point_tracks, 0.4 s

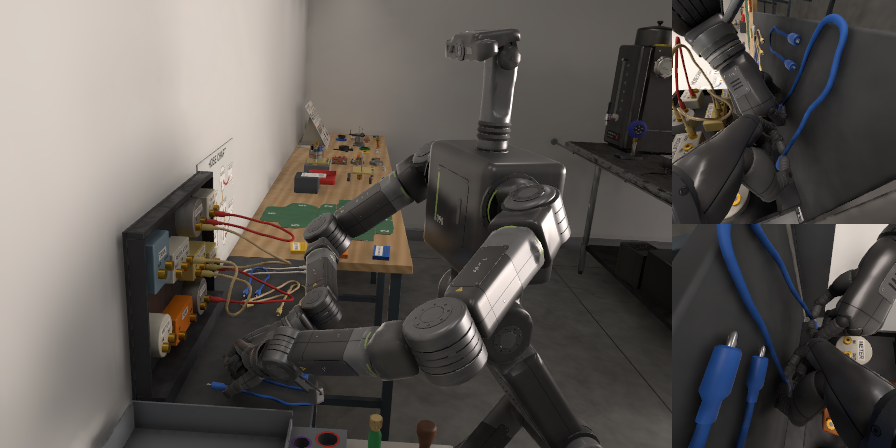R -201 317 1289, -65 53 55, -51 22 -83, 0, tips 17 36 106, 19 57 108, 6 44 74, -10 40 66, -22 39 60. L -215 320 1172, -75 62 23, -4 29 -95, 0, tips 17 -37 106, 20 -56 108, 7 -45 63, -10 -43 56, -22 -42 51. Base. Camera 1513, 4 -95 -29
0: (274.1, 348.2, 1.224)
1: (243.5, 369.7, 1.298)
2: (237.5, 373.7, 1.281)
3: (0.017, 0.036, 0.106)
4: (0.019, 0.057, 0.108)
5: (0.006, 0.044, 0.074)
6: (-0.010, 0.040, 0.066)
7: (-0.022, 0.039, 0.060)
10: (269.0, 352.9, 1.145)
11: (222.8, 391.3, 1.162)
12: (225.1, 385.6, 1.181)
13: (0.017, -0.037, 0.106)
14: (0.020, -0.056, 0.108)
15: (0.007, -0.045, 0.063)
16: (-0.010, -0.043, 0.056)
17: (-0.022, -0.042, 0.051)
base: (0.000, 0.000, 0.000)

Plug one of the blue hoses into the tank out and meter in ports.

0: (274.5, 347.4, 1.225)
1: (244.0, 368.8, 1.299)
2: (238.0, 372.9, 1.282)
3: (0.019, 0.051, 0.098)
4: (0.022, 0.043, 0.100)
5: (0.007, 0.044, 0.069)
6: (-0.010, 0.040, 0.061)
7: (-0.021, 0.040, 0.056)
10: (268.9, 352.8, 1.145)
11: (222.7, 391.3, 1.162)
12: (225.0, 385.5, 1.182)
13: (0.018, -0.045, 0.102)
14: (0.020, -0.048, 0.104)
16: (-0.011, -0.044, 0.055)
17: (-0.021, -0.041, 0.051)
